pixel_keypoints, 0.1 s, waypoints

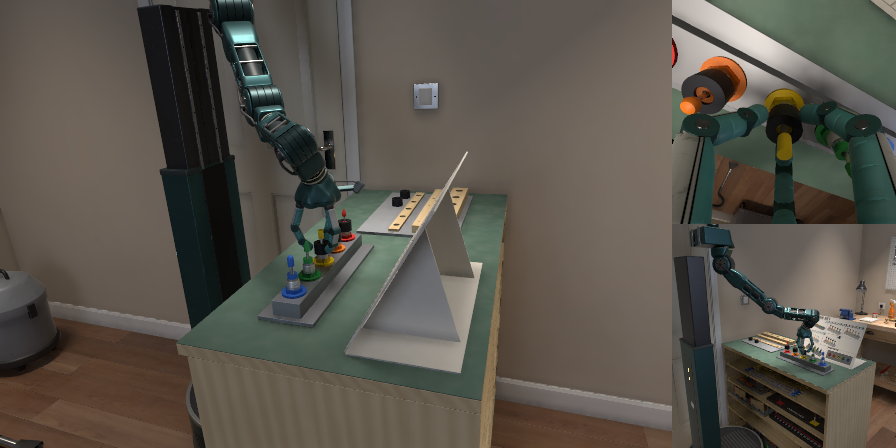R -32 42 1040, 7 94 33, -39 33 -86, 37, tips 0 -26 153, 23 13 153, -24 14 152. Base. Camera 1332, -7 -94 -33

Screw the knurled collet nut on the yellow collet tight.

R481449499489521497479533502t500504500i497498500m502499500 B500500500
